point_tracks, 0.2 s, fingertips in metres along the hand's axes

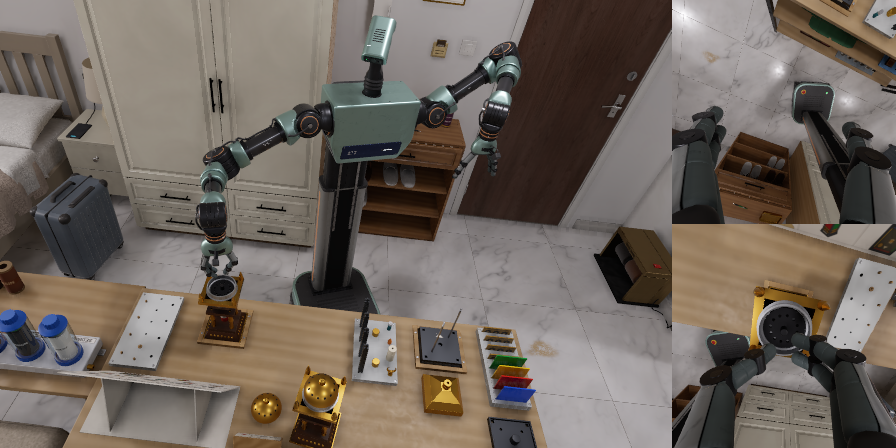R -360 146 1392, -9 73 67, -98 6 -21, 16, tips 0 -17 145, 12 16 146, -12 16 147. L 493 -183 1600, -9 73 67, -95 13 -27, 126, tips 0 75 145, 12 -74 147, -12 -74 147. Base. Camera 1377, 9 -73 -67
0: (215.7, 242.9, 1.311)
1: (225.0, 269.6, 1.395)
2: (213.0, 270.7, 1.388)
3 thumb: (0.000, -0.017, 0.145)
4 index: (0.012, 0.016, 0.146)
5 middle: (-0.012, 0.016, 0.147)
10: (483.8, 143.0, 1.519)
11: (455.1, 173.7, 1.581)
12: (490.9, 169.7, 1.620)
13 thumb: (0.000, 0.075, 0.145)
14 index: (0.012, -0.074, 0.147)
15 middle: (-0.012, -0.074, 0.147)
base: (0.000, 0.000, 0.000)

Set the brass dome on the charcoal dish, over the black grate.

0: (215.5, 241.8, 1.307)
1: (224.9, 268.5, 1.392)
2: (212.8, 269.6, 1.384)
3 thumb: (0.000, -0.018, 0.145)
4 index: (0.012, 0.017, 0.147)
10: (483.8, 143.0, 1.519)
11: (455.1, 173.7, 1.580)
12: (490.8, 169.8, 1.620)
